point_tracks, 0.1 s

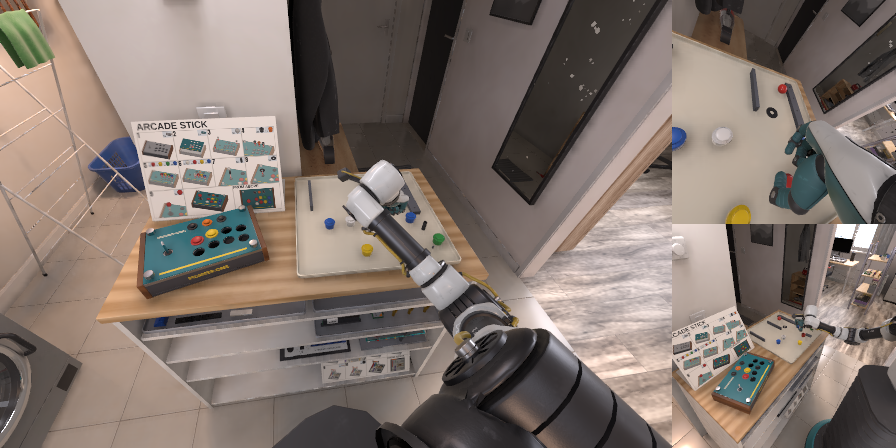R 131 -15 783, -2 73 69, 48 -60 65, 15, tips 17 26 106, 17 68 107, 6 43 74, -10 41 66, -21 39 60. Base. Head -38 42. Camera 611, 1 -73 -69
0: (387.3, 183.0, 0.701)
1: (378.7, 221.5, 0.772)
2: (383.3, 214.2, 0.795)
3: (0.017, 0.026, 0.106)
4: (0.017, 0.068, 0.107)
5: (0.006, 0.043, 0.074)
6: (-0.010, 0.041, 0.066)
7: (-0.021, 0.039, 0.060)
base: (0.000, 0.000, 0.000)
head: (-0.662, 0.733)

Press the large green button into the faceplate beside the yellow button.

0: (410.3, 184.9, 0.701)
1: (399.0, 222.8, 0.773)
2: (404.9, 216.2, 0.794)
3: (0.017, 0.025, 0.106)
4: (0.017, 0.069, 0.108)
7: (-0.021, 0.039, 0.059)
